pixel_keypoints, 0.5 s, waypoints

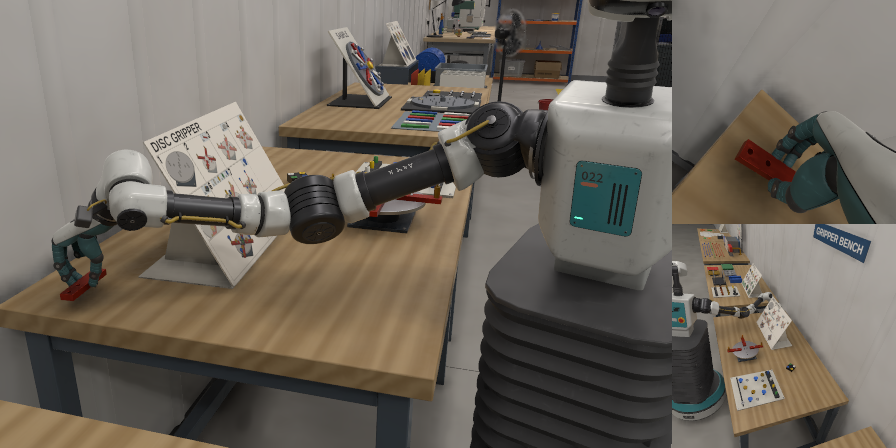R -444 96 1044, -2 90 43, -98 -11 17, 18, tips 14 29 125, 24 63 126, 6 63 125, -10 40 60, -21 40 54. Base. Camera 1327, 1 -93 -36

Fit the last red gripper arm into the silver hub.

R236470488254565490241563488t503524491i498488496m500489496r500502497l500502497 B500500500
